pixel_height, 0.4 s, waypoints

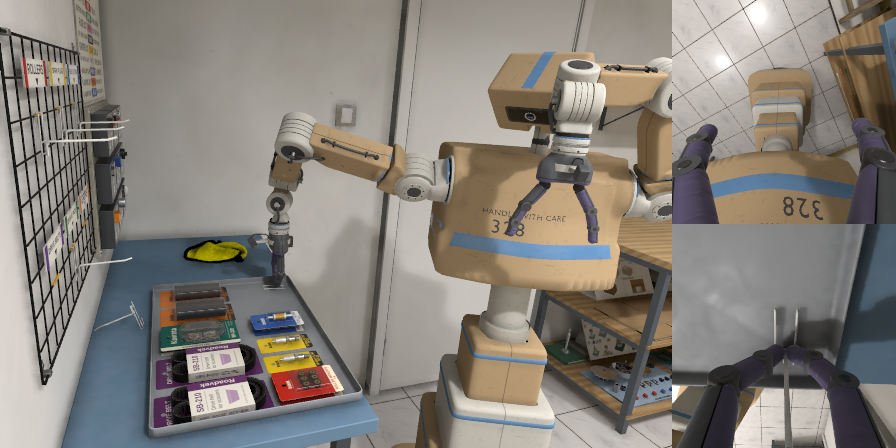R -134 538 1226, 0 100 0, -34 0 94, 0, tips 0 -7 146, 0 9 147. L 418 227 816, 0 100 0, -100 0 9, 126, tips 0 75 146, 0 -74 147. Base. Camera 566, 2 28 96, 100 -7 0

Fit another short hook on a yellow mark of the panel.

R277275044t500504498i500494498 L551231339 B500500500
